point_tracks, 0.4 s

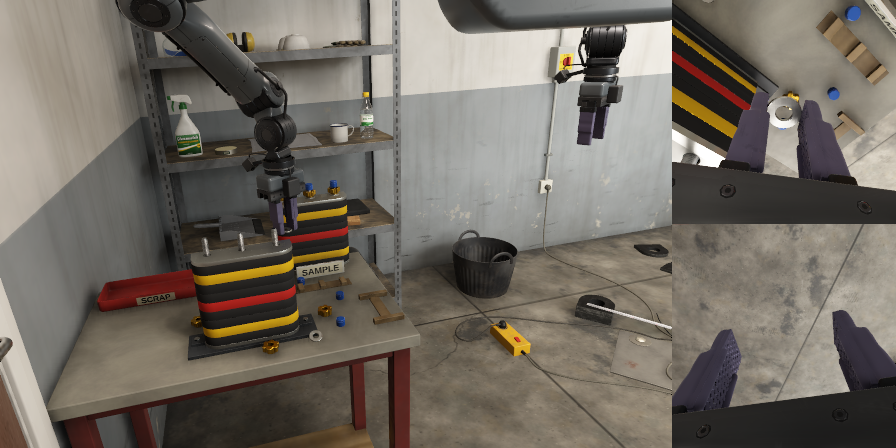R 591 -203 1072, 5 93 36, 70 -29 65, 76. L -113 4 1027, 5 93 36, 71 -29 64, 26. Base. Camera 573, -5 -93 -36
0: (598.1, 81.4, 1.029)
1: (582.7, 138.9, 1.041)
2: (597.1, 132.1, 1.103)
10: (278.9, 172.3, 0.983)
11: (292.3, 221.8, 1.042)
12: (275.9, 227.9, 1.012)
base: (0.000, 0.000, 0.000)

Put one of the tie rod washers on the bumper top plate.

0: (598.1, 81.4, 1.029)
1: (582.8, 138.9, 1.041)
2: (597.1, 132.0, 1.103)
10: (249.8, 146.0, 0.922)
11: (260.9, 201.9, 0.971)
12: (252.7, 204.5, 0.958)
